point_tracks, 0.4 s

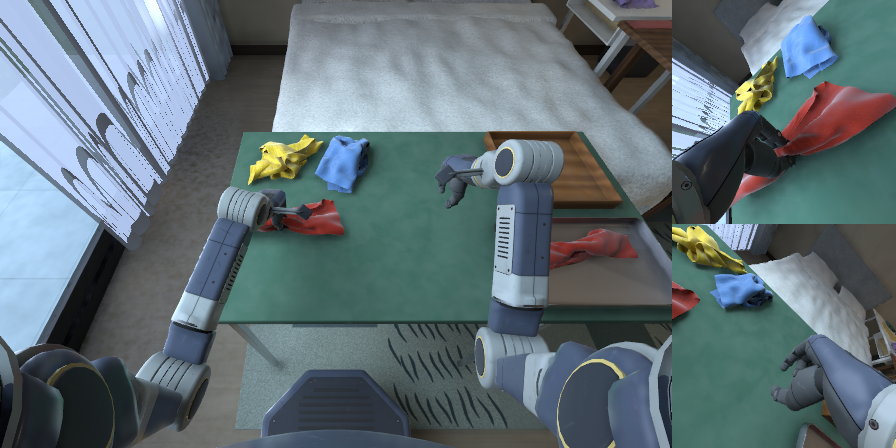R 244 -63 668, 0 56 83, -15 -82 55, 15, tips 15 26 125, 15 68 125, 7 44 74, -10 40 66, -21 39 60. L -141 -4 763, 0 56 83, -7 83 -56, 1, tips 16 -35 126, 23 -52 126, 4 -51 125, -13 -48 122, -28 -49 109. Base. Head 0 57. Camera 1452, 0 -56 -83
0: (464.0, 154.2, 0.569)
1: (447.5, 200.8, 0.659)
2: (442.1, 188.8, 0.678)
3: (0.015, 0.026, 0.125)
4: (0.015, 0.068, 0.125)
5: (0.007, 0.044, 0.074)
6: (-0.010, 0.040, 0.066)
7: (-0.021, 0.039, 0.060)
10: (271.3, 190.7, 0.664)
11: (278.7, 224.7, 0.757)
12: (280.1, 217.9, 0.769)
13: (0.016, -0.035, 0.126)
14: (0.023, -0.052, 0.126)
15: (0.004, -0.051, 0.125)
16: (-0.013, -0.048, 0.122)
17: (-0.028, -0.049, 0.109)
base: (0.000, 0.000, 0.000)
head: (-0.001, 0.999)

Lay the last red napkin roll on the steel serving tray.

0: (463.9, 154.2, 0.569)
1: (447.5, 200.8, 0.659)
2: (442.0, 188.8, 0.678)
5: (0.006, 0.044, 0.073)
10: (270.6, 185.4, 0.652)
11: (278.2, 221.1, 0.744)
12: (279.6, 214.6, 0.756)
13: (0.018, -0.063, 0.115)
14: (0.020, -0.037, 0.120)
15: (0.004, -0.045, 0.123)
16: (-0.013, -0.047, 0.122)
